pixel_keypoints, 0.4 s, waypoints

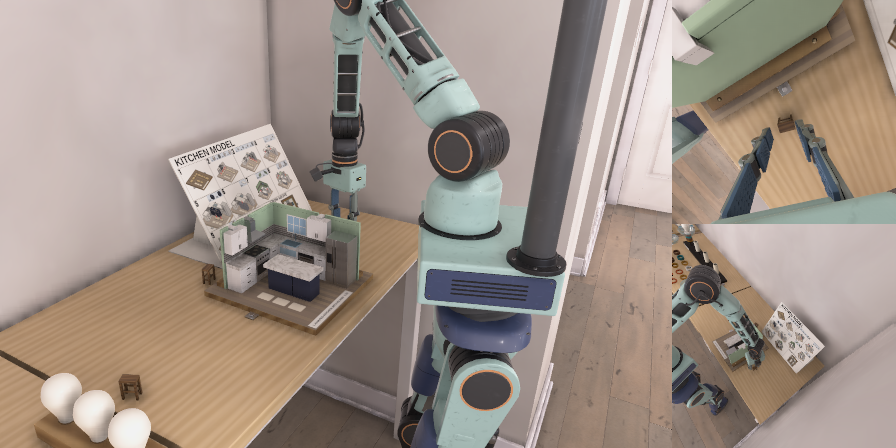R 20 16 1387, -1 91 41, -72 -29 63, 42. Base. Camera 662, 1 -91 -41

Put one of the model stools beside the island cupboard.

R507446503515517502496504505 B500500500
